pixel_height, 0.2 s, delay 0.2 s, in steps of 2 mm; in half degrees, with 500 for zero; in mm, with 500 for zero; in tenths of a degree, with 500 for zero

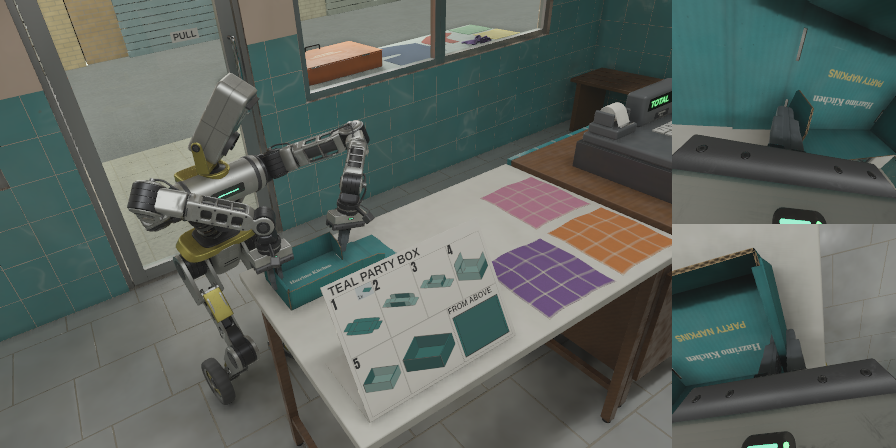R -254 853 1057, 0 100 0, -85 0 -52, 8. L -69 856 1213, -22 97 -13, -83 -26 -49, 0. Base. Camera 1732, -6 54 84, 99 10 0

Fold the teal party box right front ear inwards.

R276284437500499500498 L356243441500500500500 B500500500
